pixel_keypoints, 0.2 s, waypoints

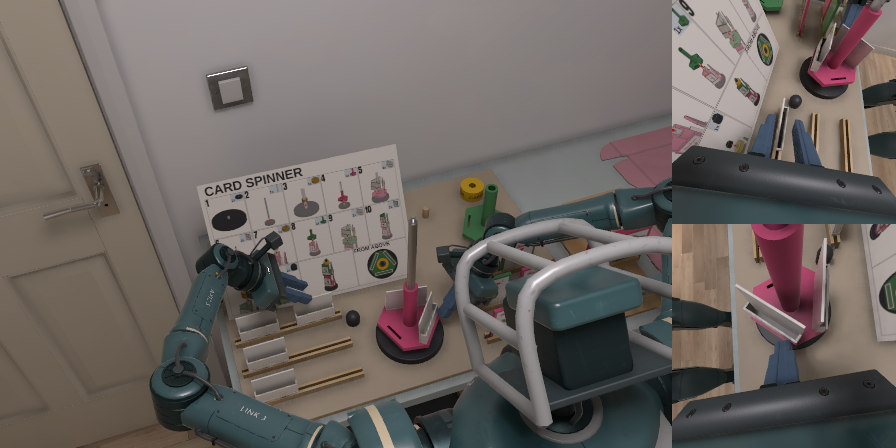R 219 174 1359, -41 75 51, -39 -65 65, 0. L -67 137 1367, 72 30 63, 28 69 -66, 25. Base. Camera 1202, -6 -69 -73

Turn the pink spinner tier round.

R630547515607623509599610510 L419577500
